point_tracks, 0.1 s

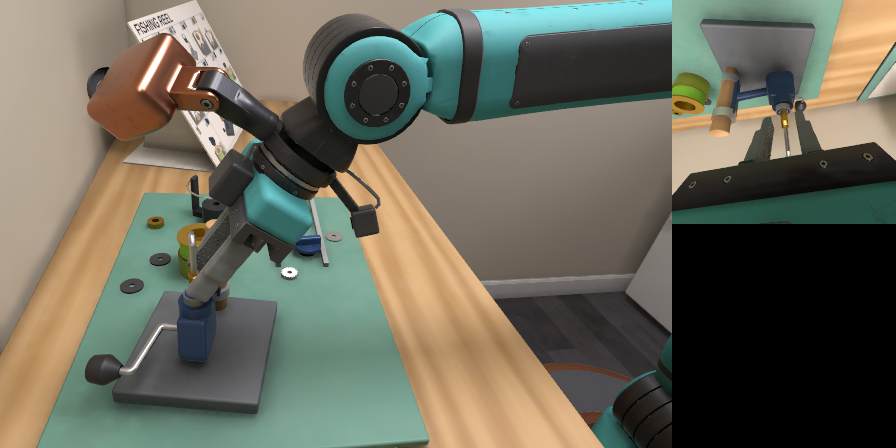R -123 44 415, -64 71 29, 24 55 -80, 31. Base. Camera 408, 11 -85 -52
0: (281.0, 175.1, 0.380)
1: (202.4, 254.4, 0.436)
2: (202.5, 289.3, 0.395)
base: (0.000, 0.000, 0.000)

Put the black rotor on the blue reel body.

0: (298.1, 118.3, 0.373)
1: (221.9, 208.8, 0.433)
2: (233.1, 246.3, 0.391)
